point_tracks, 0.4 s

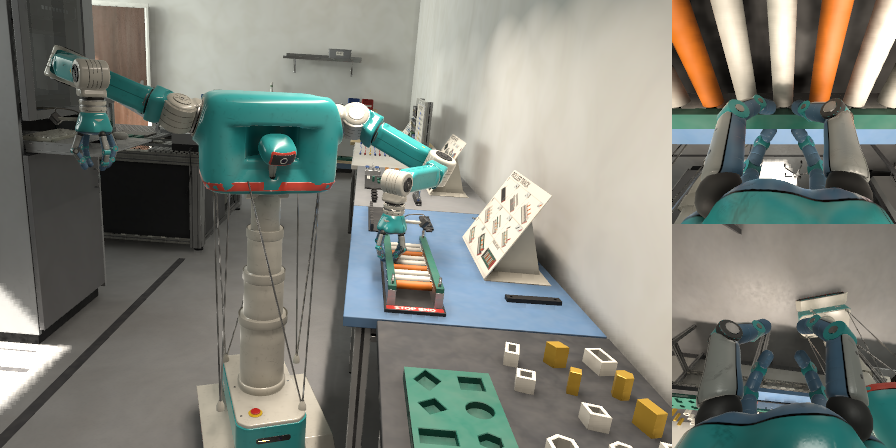R -590 -148 1324, -6 96 26, 61 -17 77, 42, tips 0 -28 123, 28 0 123, 0 27 123, -28 0 123. L 151 92 1527, -7 96 28, 66 25 -70, 29, tips 0 21 122, 21 0 122, 0 -21 122, -21 0 122. Base. Camera 559, 6 -96 -27
0: (92.4, 113.4, 1.293)
1: (82.9, 164.0, 1.301)
2: (106.9, 161.9, 1.348)
3: (0.000, -0.028, 0.123)
4: (0.028, 0.000, 0.123)
5: (0.000, 0.027, 0.123)
6: (-0.028, 0.000, 0.123)
10: (392.3, 214.6, 1.493)
11: (394.5, 257.8, 1.509)
12: (381.9, 252.8, 1.544)
13: (0.000, 0.021, 0.122)
14: (0.021, 0.000, 0.122)
15: (0.000, -0.021, 0.122)
16: (-0.021, 0.000, 0.122)
base: (0.000, 0.000, 0.000)

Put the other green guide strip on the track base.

0: (92.4, 113.4, 1.292)
1: (82.8, 164.1, 1.300)
2: (107.0, 161.9, 1.348)
3: (0.000, -0.027, 0.123)
6: (-0.027, 0.000, 0.123)
10: (392.3, 213.0, 1.492)
11: (395.2, 256.7, 1.506)
12: (381.1, 251.1, 1.544)
13: (0.000, 0.023, 0.122)
14: (0.023, 0.000, 0.122)
15: (0.000, -0.024, 0.122)
16: (-0.024, 0.000, 0.122)
